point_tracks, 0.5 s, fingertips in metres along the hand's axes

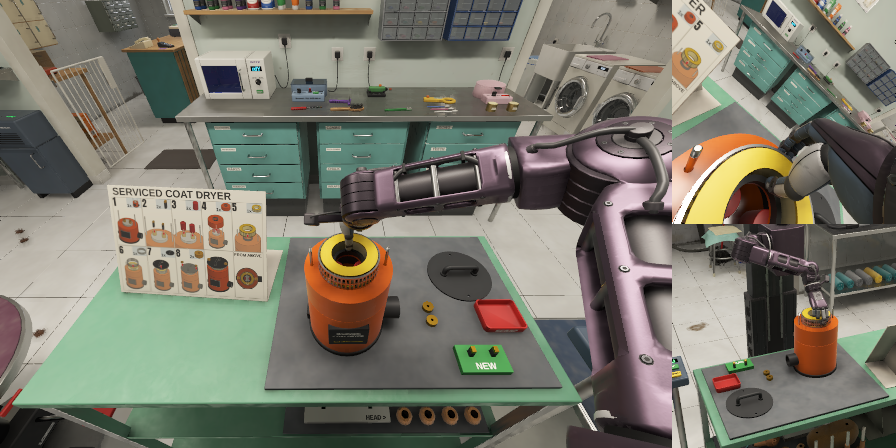R 26 31 568, 0 75 66, 0 -66 75, 25, tips 13 20 105, 20 57 106, 5 58 105, -9 34 55, -18 33 50. Base. Camera 654, 0 -75 -66
0: (349.2, 190.7, 0.488)
1: (347.8, 245.7, 0.551)
2: (346.9, 230.5, 0.585)
3 thumb: (0.013, 0.020, 0.105)
4 index: (0.020, 0.057, 0.106)
5 middle: (0.005, 0.058, 0.105)
6 ring: (-0.009, 0.034, 0.055)
7 little: (-0.018, 0.033, 0.050)
base: (0.000, 0.000, 0.000)

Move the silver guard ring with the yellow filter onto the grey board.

0: (349.3, 190.6, 0.488)
1: (347.6, 241.9, 0.558)
2: (347.2, 233.8, 0.577)
3 thumb: (0.013, 0.029, 0.104)
4 index: (0.020, 0.050, 0.105)
5 middle: (0.005, 0.052, 0.105)
7 little: (-0.018, 0.033, 0.049)
